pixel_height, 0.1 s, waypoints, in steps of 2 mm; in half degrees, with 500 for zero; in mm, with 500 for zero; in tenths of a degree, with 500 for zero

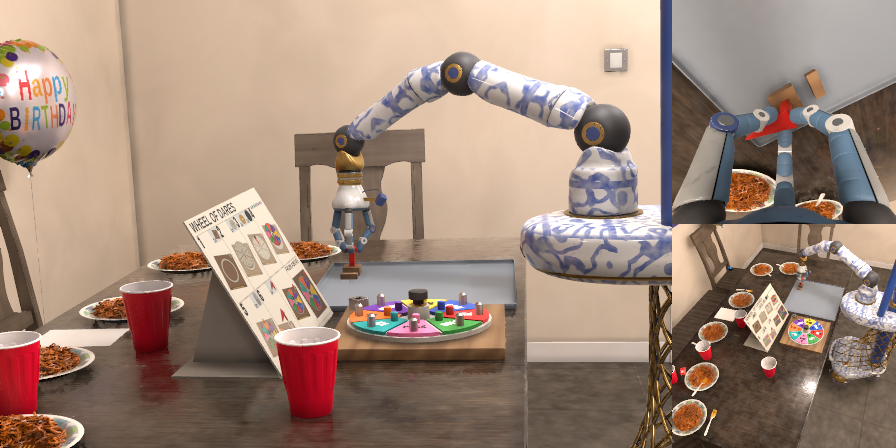R 14 465 2513, -2 100 -7, -93 -4 -37, 17, tips 0 -17 145, 13 8 144, -14 9 145. Base. Camera 1292, -1 16 99, 100 5 0

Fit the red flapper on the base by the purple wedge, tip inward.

R351245415500500500504t500528482i469481473m533479471 B500500500
